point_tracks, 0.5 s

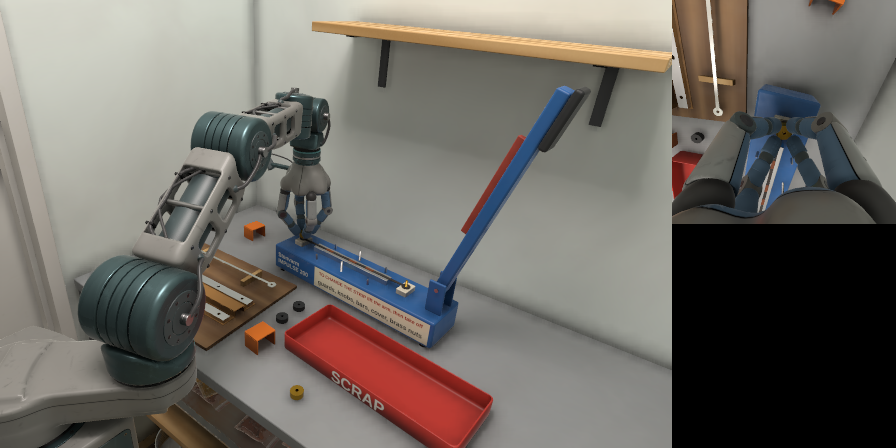R -73 8 1064, -6 90 44, 95 -9 31, 17, tips 0 -18 158, 18 0 158, 0 19 158, -19 0 158. Base. Camera 587, 6 -90 -44
0: (305.0, 177.3, 1.012)
1: (295.4, 227.1, 1.059)
2: (311.1, 225.6, 1.070)
3: (0.000, -0.018, 0.158)
4: (0.018, 0.000, 0.158)
5: (0.000, 0.019, 0.158)
6: (-0.019, 0.000, 0.158)
base: (0.000, 0.000, 0.000)

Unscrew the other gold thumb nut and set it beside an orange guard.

0: (305.0, 177.4, 1.012)
1: (299.0, 226.8, 1.061)
2: (307.6, 226.0, 1.068)
3: (0.000, -0.012, 0.155)
4: (0.009, 0.000, 0.153)
5: (0.000, 0.009, 0.153)
6: (-0.010, 0.000, 0.153)
